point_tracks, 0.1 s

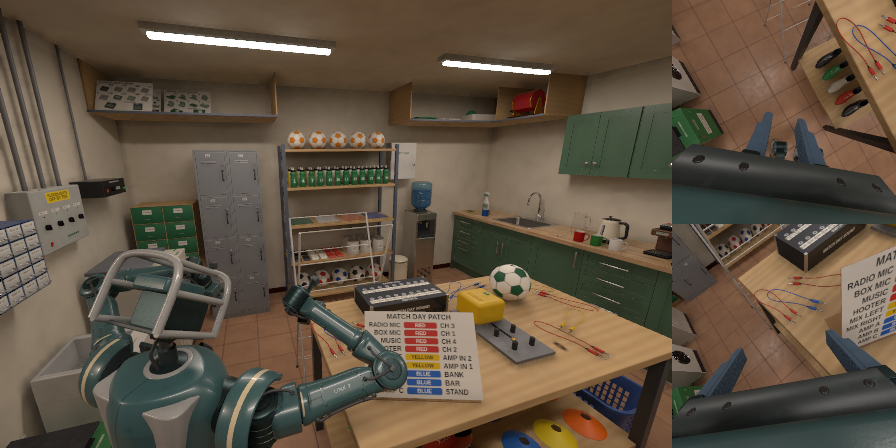R -76 314 958, 17 51 84, 97 5 -23, 110. L -457 314 1088, 19 78 59, 91 8 -40, 32. Base. Camera 862, -1 -97 -23
0: (303.3, 305.6, 0.857)
1: (294.8, 312.4, 0.973)
2: (331.1, 317.1, 0.943)
10: (202.9, 283.8, 1.017)
11: (222.4, 305.3, 1.078)
12: (212.5, 302.6, 1.098)
base: (0.000, 0.000, 0.000)

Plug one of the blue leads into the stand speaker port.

0: (303.3, 305.6, 0.858)
1: (294.8, 312.4, 0.973)
2: (331.0, 317.0, 0.944)
10: (203.0, 283.7, 1.018)
11: (222.4, 305.3, 1.078)
12: (212.5, 302.6, 1.099)
base: (0.008, 0.007, -0.030)
